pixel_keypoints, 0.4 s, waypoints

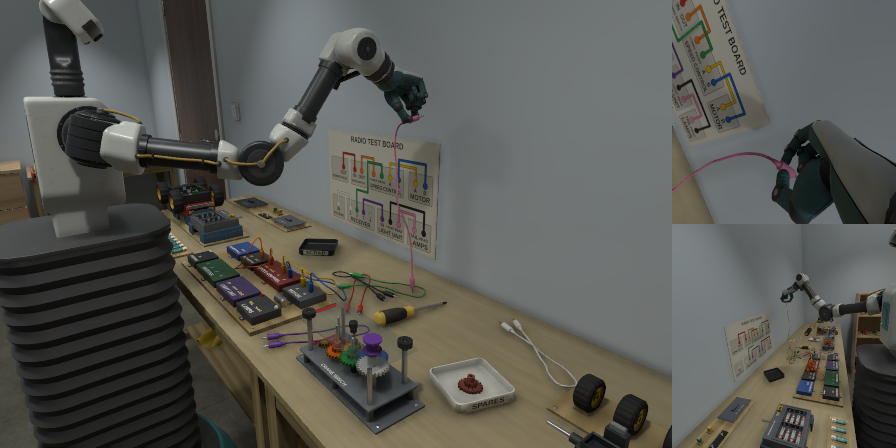R 183 -234 1038, 50 85 17, 49 -44 75, 0, tips 18 36 106, 19 57 108, 6 45 62, -10 43 56, -22 42 51. Base. Camera 533, -3 -95 -31

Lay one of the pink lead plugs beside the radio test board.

R524255490556319508558313507t502512493i502487492m500500500r500499500l500500500 B500500500
